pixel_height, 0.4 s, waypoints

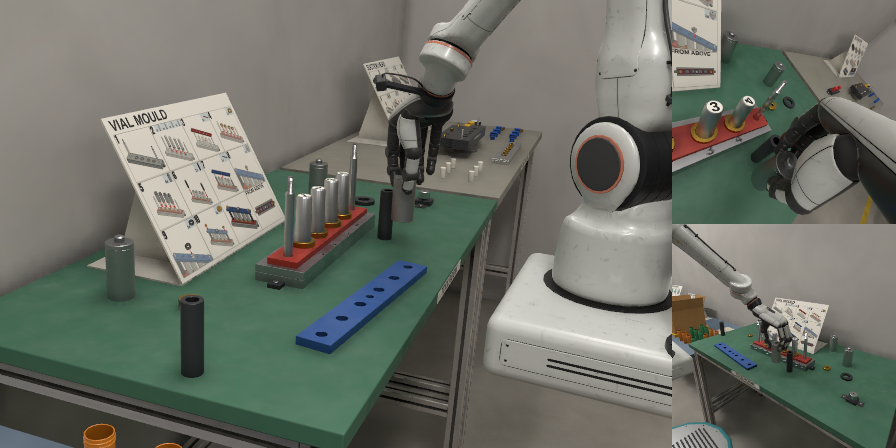R 151 339 1397, 1 100 1, -20 -1 98, 33, tips 22 40 176, 31 94 178, 5 94 178, -17 88 172, -39 91 155. Base. Camera 480, 2 30 95, 100 -5 0

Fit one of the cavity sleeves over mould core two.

R381161179499467501485t502528491i498482495m501487495r500500500
